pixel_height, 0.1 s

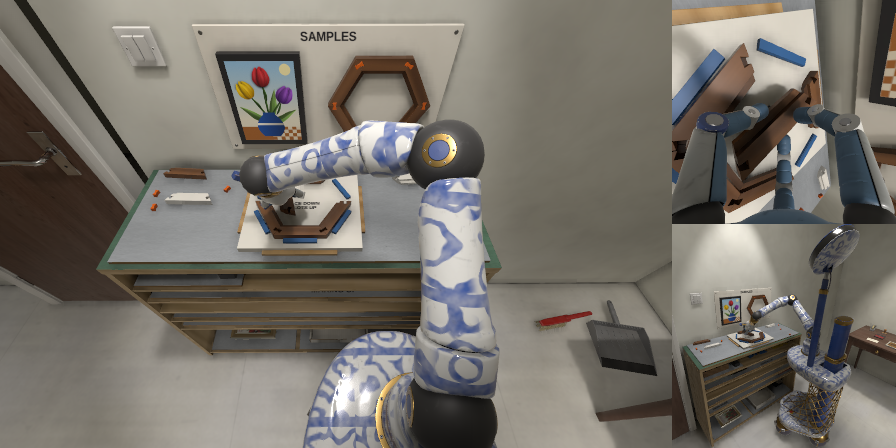R -144 564 562, -1 78 62, 70 -44 56, 36, tips 0 -29 146, 18 11 144, -25 14 146. Base. Head 0 52. Camera 662, 0 78 62, 100 0 0

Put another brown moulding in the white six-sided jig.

R304184097499484500485t500505499i500500500m505494498 B500500500 E499500
